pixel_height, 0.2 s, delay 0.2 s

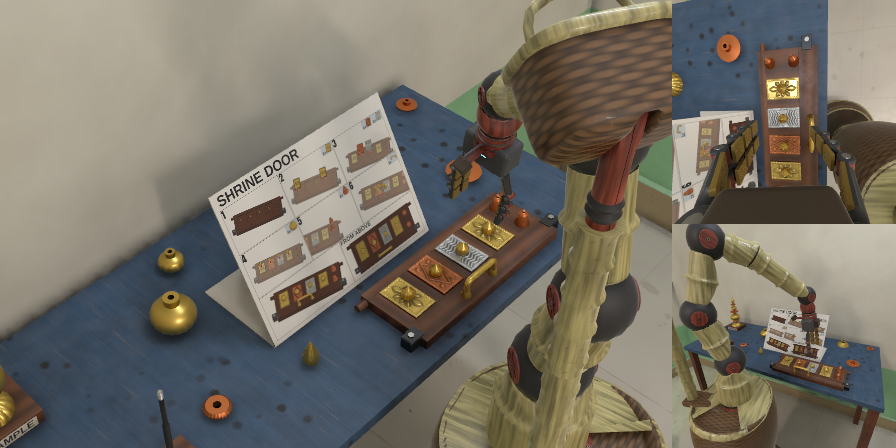R 266 1247 1383, -3 98 18, 72 15 -68, 83. Base. Camera 1422, 0 69 73, 100 -1 0

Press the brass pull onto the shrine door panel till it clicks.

R477190185506500501508 B500500500
